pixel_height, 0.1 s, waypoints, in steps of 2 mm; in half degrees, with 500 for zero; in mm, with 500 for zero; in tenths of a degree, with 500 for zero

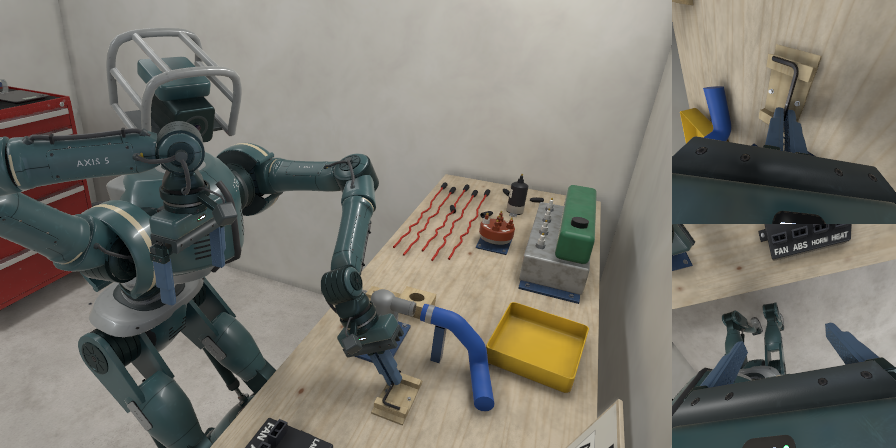R -208 420 669, 0 100 0, -41 0 -91, 110. L 127 673 732, 49 85 -20, -76 53 36, 4. Base. Camera 1480, 1 43 90, 100 -3 0

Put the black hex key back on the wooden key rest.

R194276530 L392376403500500500512 B501500500
